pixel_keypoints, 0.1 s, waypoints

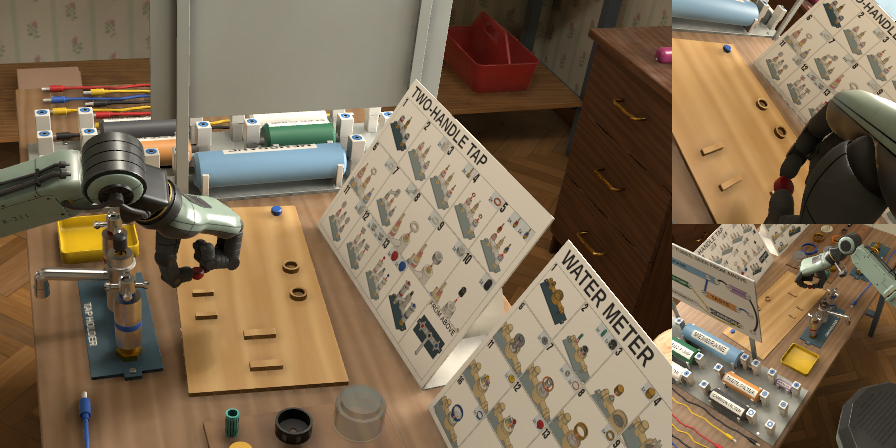R -186 72 1341, -4 82 58, 75 -36 56, 5, tips 22 37 129, 24 70 131, 8 52 80, -14 49 72. Base. Camera 929, 9 -83 -55

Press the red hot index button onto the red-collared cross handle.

R334396498332511500343503498t500502499i500497498m500500501r500500500 B499500500
